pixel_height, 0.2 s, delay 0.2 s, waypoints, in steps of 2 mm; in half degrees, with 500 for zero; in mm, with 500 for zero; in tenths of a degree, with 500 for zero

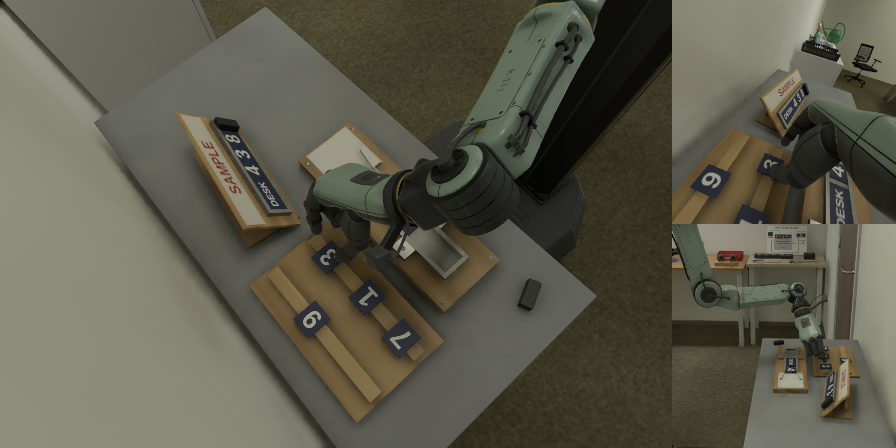R -62 588 215, -29 93 -23, -64 -1 76, 21, tips 19 28 148, 20 84 150, 8 53 90, -13 48 80. Base. Camera 1457, -8 92 37, 100 9 0

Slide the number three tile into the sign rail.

R325245429499499501501t500501500i500500500m499500500r500500500 B499500500
